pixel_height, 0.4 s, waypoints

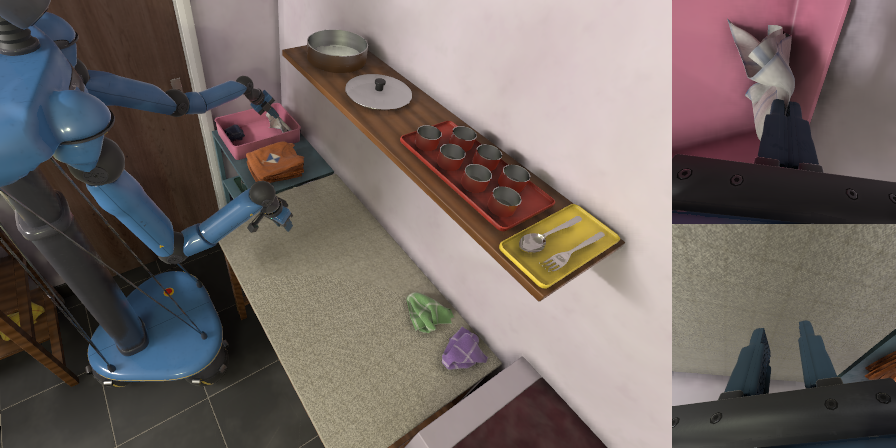R -105 1008 882, 23 93 30, -84 4 54, 30. L -210 1032 1581, 50 80 32, 68 -60 43, 3. Base. Camera 1147, 5 75 66, 100 -7 0

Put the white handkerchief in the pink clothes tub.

R283223138 L267122083500500500502 B500500500
